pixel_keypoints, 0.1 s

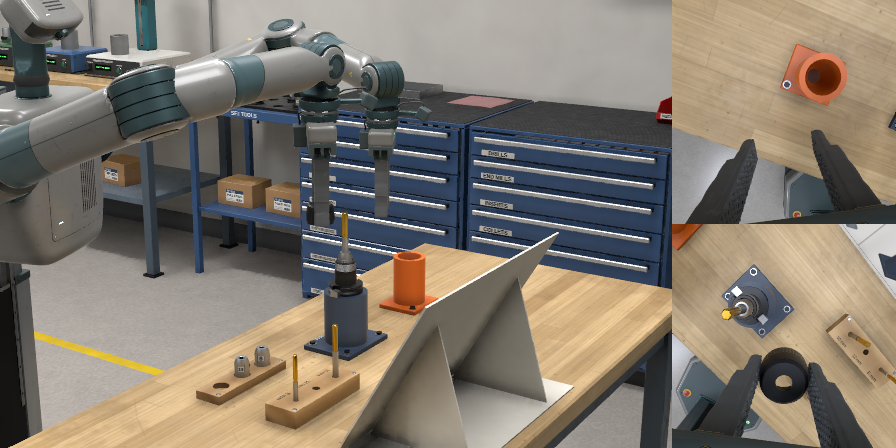R -26 -16 1926, 1 96 28, 8 28 -96, 47. L 94 -35 2273, 1 96 28, -10 28 -96, 58. Camera 792, -1 -96 -28

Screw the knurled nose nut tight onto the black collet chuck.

R502359525501453521505465527 L545387500
